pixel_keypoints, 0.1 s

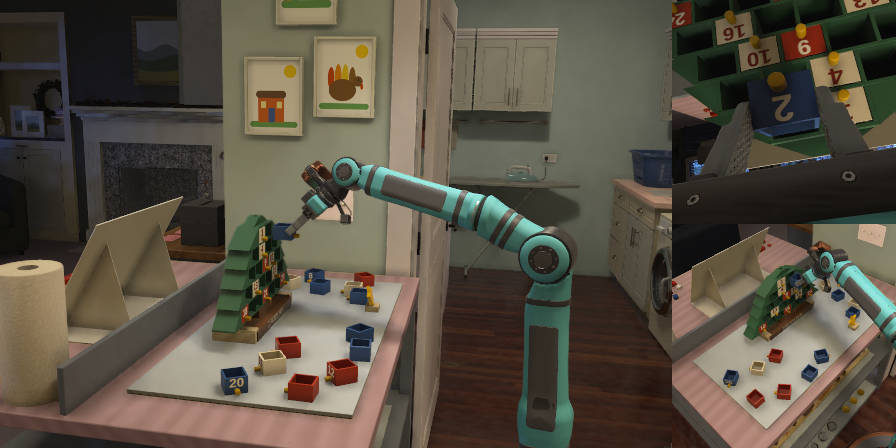R -118 13 1810, -70 66 27, -20 18 -96, 50. Base. Camera 638, 2 -98 -19

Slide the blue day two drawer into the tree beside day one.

R486462500458502498453509503 B500500500
